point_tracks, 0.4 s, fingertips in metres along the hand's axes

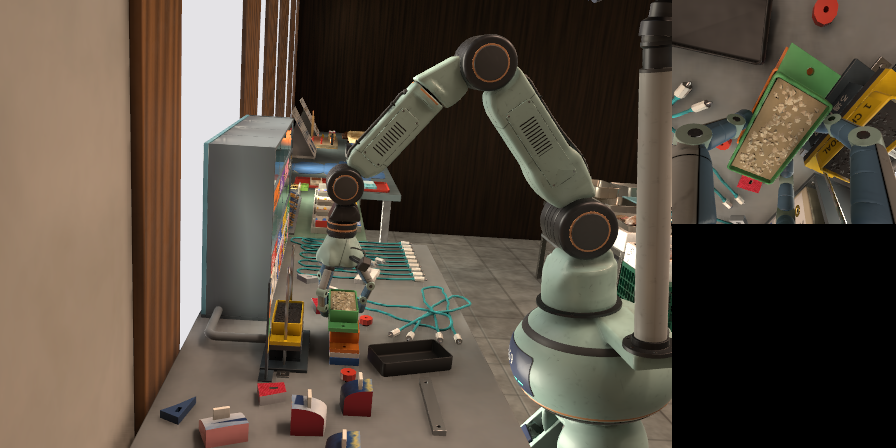R 2 166 1317, -6 97 24, -100 -6 -2, 67, tips 0 -47 147, 32 22 146, -32 22 146. Base. Camera 577, 7 -97 -25
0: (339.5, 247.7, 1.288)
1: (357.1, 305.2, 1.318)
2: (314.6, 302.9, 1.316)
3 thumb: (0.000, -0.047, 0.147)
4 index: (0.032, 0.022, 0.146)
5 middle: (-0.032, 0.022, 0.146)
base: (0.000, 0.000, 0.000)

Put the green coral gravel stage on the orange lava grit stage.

0: (341.4, 252.4, 1.291)
1: (355.6, 309.5, 1.321)
2: (320.1, 307.7, 1.319)
3 thumb: (0.000, -0.046, 0.147)
